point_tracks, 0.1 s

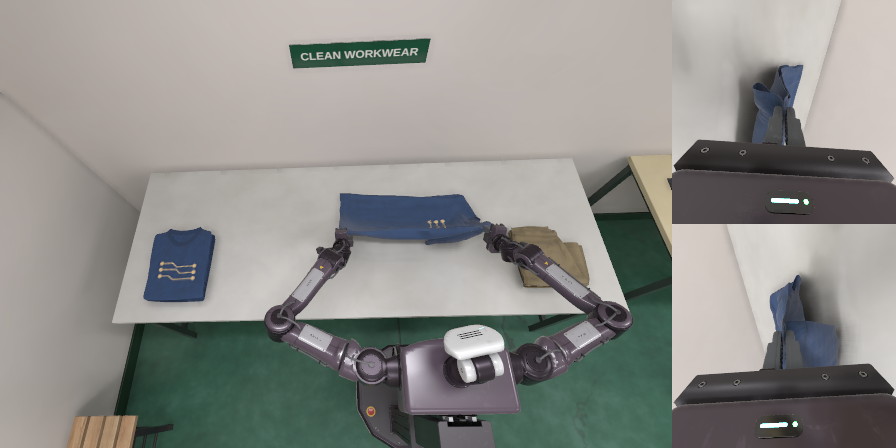R 636 20 1489, -4 -39 92, -2 92 39, 4. L 31 37 1509, 7 -39 92, -10 -92 -38, 4. Base. Camera 1554, -4 -44 -90
0: (498.2, 240.0, 1.379)
1: (485.6, 225.2, 1.485)
2: (484.5, 230.3, 1.494)
10: (340.8, 243.9, 1.399)
11: (342.0, 229.1, 1.505)
12: (342.5, 234.1, 1.514)
base: (0.000, 0.000, 0.000)

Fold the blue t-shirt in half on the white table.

0: (497.5, 246.3, 1.384)
1: (485.3, 230.6, 1.489)
2: (484.3, 235.6, 1.499)
10: (341.2, 250.2, 1.404)
11: (342.1, 234.5, 1.509)
12: (342.6, 239.3, 1.518)
